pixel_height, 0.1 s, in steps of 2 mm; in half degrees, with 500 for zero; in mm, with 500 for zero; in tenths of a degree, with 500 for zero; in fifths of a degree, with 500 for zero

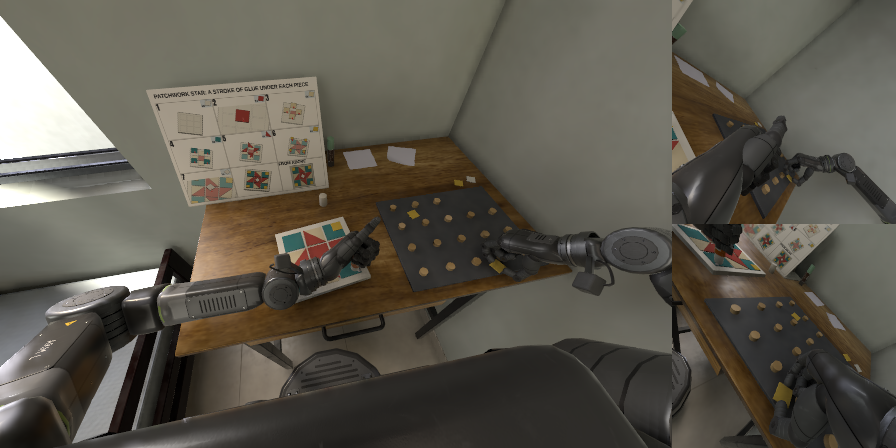R 380 484 249, -4 100 -2, -59 -1 81, 11, tips 17 27 106, 18 64 107, 6 43 73, -9 40 65, -21 39 58. L 106 386 217, 95 -6 -30, -29 13 -95, 0, tips 54 -100 78, 23 -47 56, 6 -37 54, -12 -35 50, -28 -38 61. Base. Head -10 52. Camera 1475, 0 79 62, 100 0 0

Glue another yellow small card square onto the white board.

R499263503500500500489t500504499i501495499m500500497r500500497l501500498 L386256544500500500500t500500500i500498499m500496500r500498498l499498498 B500500500 E500499
